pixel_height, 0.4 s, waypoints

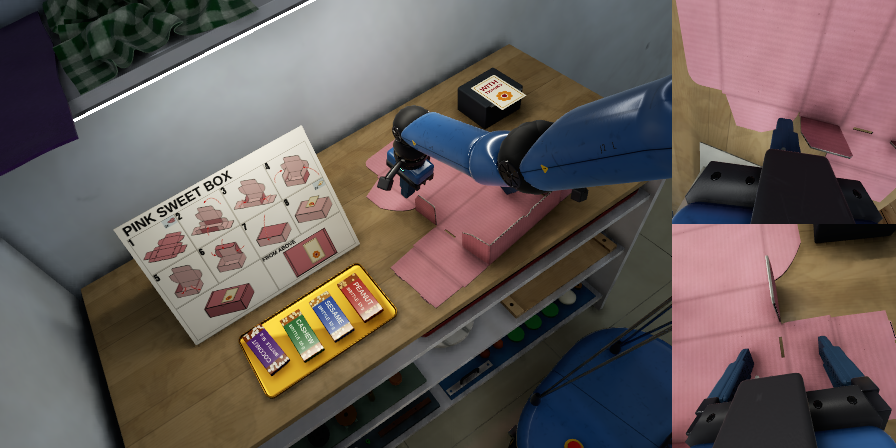R 259 907 781, -36 82 44, 77 0 63, 93. L -3 869 746, -11 99 14, 62 17 -77, 0. Base. Camera 927, -15 78 61, 98 19 0

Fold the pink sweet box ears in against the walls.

R522178008499499499501 L407193046500500500501 B500500500
